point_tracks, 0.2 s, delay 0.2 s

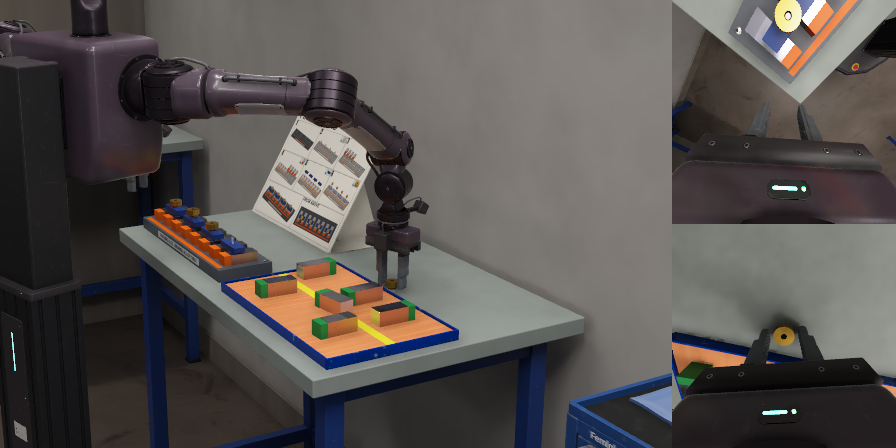R 118 119 2239, 0 96 28, 76 19 -63, 41. L -497 -98 2665, 0 96 28, -44 25 -86, 39. Base. Camera 744, 0 -96 -28
0: (392.1, 224.8, 2.205)
1: (379.9, 276.3, 2.258)
2: (402.7, 282.6, 2.220)
10: (134.2, 136.8, 2.631)
11: (129.6, 186.4, 2.640)
12: (143.8, 181.3, 2.690)
base: (0.000, 0.000, 0.000)

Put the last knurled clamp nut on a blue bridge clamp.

0: (392.0, 224.9, 2.205)
1: (383.9, 277.5, 2.252)
2: (398.4, 281.6, 2.227)
10: (134.3, 136.8, 2.632)
11: (129.6, 186.4, 2.640)
12: (143.8, 181.3, 2.691)
